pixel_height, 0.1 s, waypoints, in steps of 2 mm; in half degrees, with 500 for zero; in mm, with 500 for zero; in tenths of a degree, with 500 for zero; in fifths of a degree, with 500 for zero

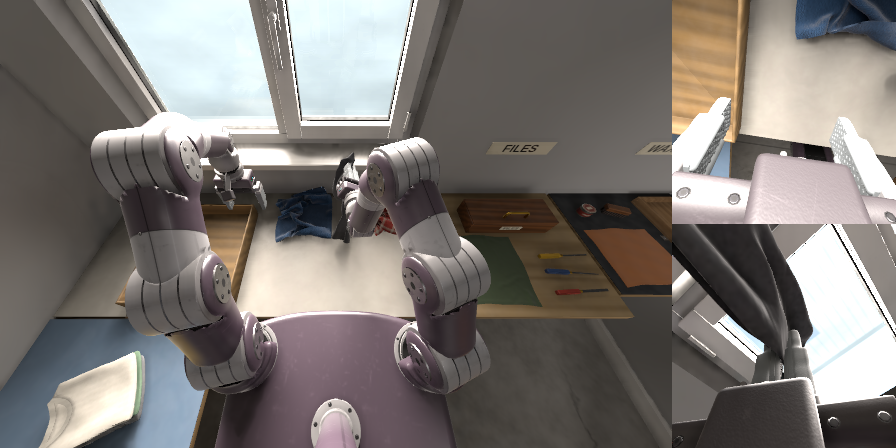R 45 496 566, -10 -1 99, -87 -48 -9, 7. L -279 540 455, 0 100 0, 100 0 0, 94. Base. Head 0 55. Camera 1650, 0 82 57, 100 0 0

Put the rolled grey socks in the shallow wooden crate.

R336153595510482514499 L246203555 B500500500 E499497
